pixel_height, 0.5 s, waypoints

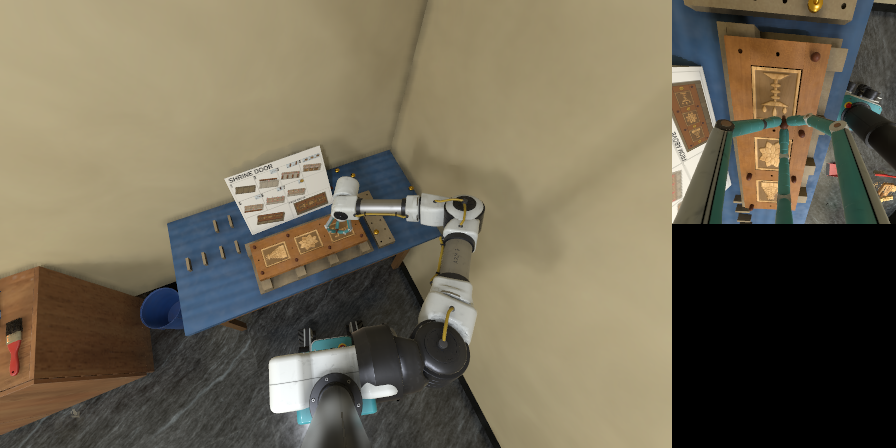R 0 1104 499, -11 99 -5, -6 -5 -100, 9, tips 0 -11 199, 10 5 199, -9 6 199. Base. Camera 1234, 0 90 43, 100 0 0

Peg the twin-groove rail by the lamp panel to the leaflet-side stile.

R318219119500500500491t500512496i484491493m516490493 B500500500
